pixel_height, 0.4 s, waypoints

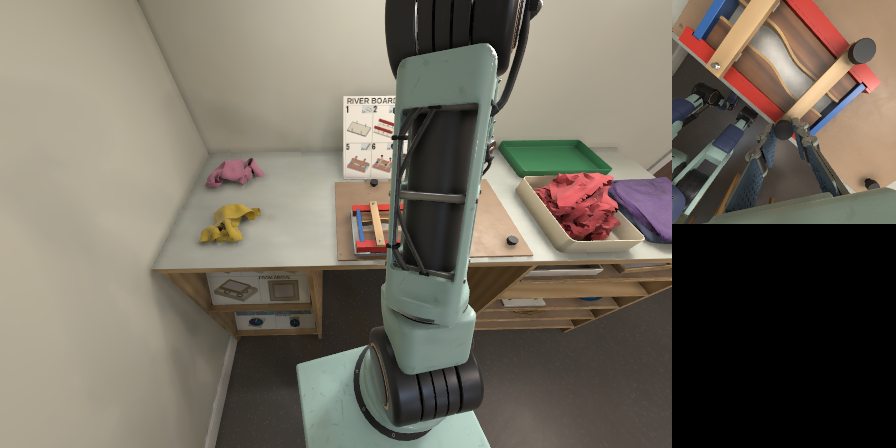R 271 573 434, 0 100 0, 49 0 87, 28. Base. Camera 670, 0 77 64, 100 0 0

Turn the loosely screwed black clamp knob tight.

R429233097500610500491 B500500500
